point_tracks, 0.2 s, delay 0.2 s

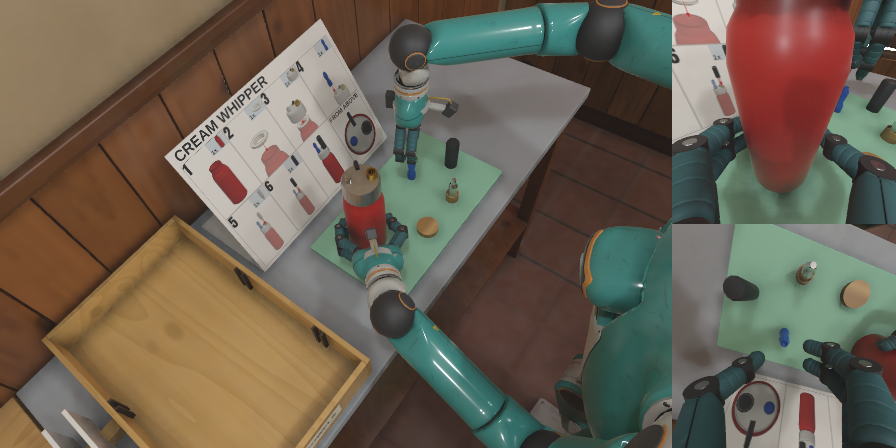R 149 -156 1010, 12 54 84, -30 82 -48, 41, tips 0 -30 145, 12 29 146, -12 28 146. L 60 1 977, -12 -60 79, 98 -21 -1, 69, tips 0 43 145, 12 -43 146, -12 -44 147. Base. Camera 892, -12 -53 -84
0: (410.2, 99.8, 0.909)
1: (413.8, 133.1, 1.024)
2: (406.6, 156.2, 0.995)
3: (0.000, -0.030, 0.145)
4: (0.012, 0.029, 0.146)
5: (-0.012, 0.028, 0.146)
10: (378.1, 264.7, 0.882)
11: (388.9, 218.4, 0.977)
12: (343.6, 228.3, 0.977)
13: (0.000, 0.043, 0.145)
14: (0.012, -0.043, 0.146)
15: (-0.012, -0.044, 0.147)
base: (0.000, 0.000, 0.000)

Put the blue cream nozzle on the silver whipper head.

0: (410.2, 103.4, 0.917)
1: (413.7, 136.2, 1.032)
2: (406.6, 158.8, 1.003)
3: (0.000, -0.028, 0.145)
4: (0.012, 0.027, 0.146)
5: (-0.012, 0.027, 0.146)
10: (378.1, 264.7, 0.882)
11: (385.1, 219.1, 0.976)
12: (347.3, 227.4, 0.977)
13: (0.000, 0.011, 0.138)
14: (0.012, -0.017, 0.142)
15: (-0.012, -0.018, 0.143)
